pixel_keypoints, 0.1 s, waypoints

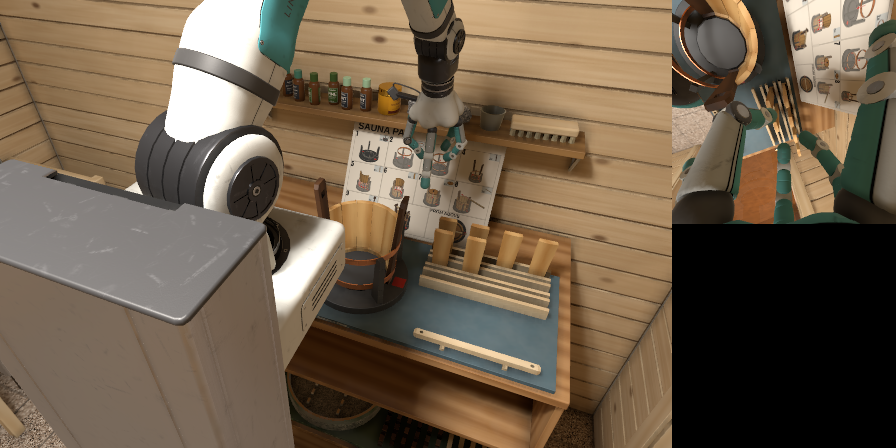R 212 -156 962, 13 66 74, 99 -9 -10, 39, tips 0 -27 147, 113 -37 129, 16 22 146, -16 22 146, -113 -36 129. Base. Camera 819, -1 -79 -61

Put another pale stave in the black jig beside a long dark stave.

R612322479591396482621385492i499500500m500500499r500500500l500500501 B500500500
